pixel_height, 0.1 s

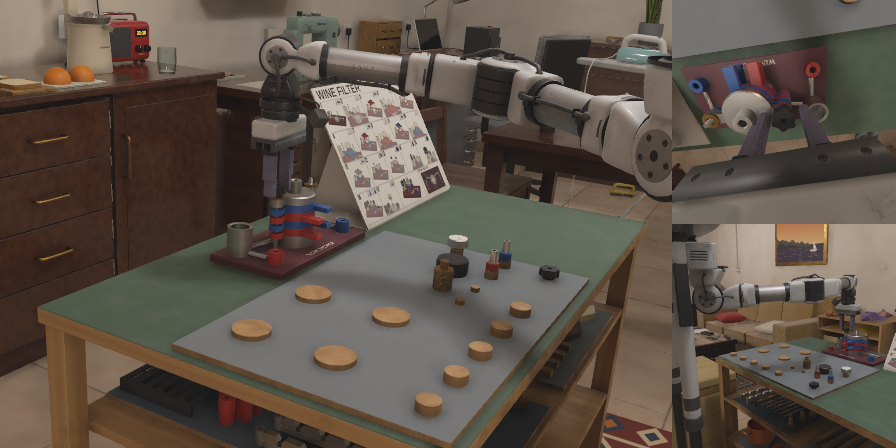R -79 367 1333, 0 100 0, -42 0 -91, 43. Base. Camera 497, 2 31 95, 100 -6 0

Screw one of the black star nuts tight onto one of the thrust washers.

R277186130500496500500 B500500500
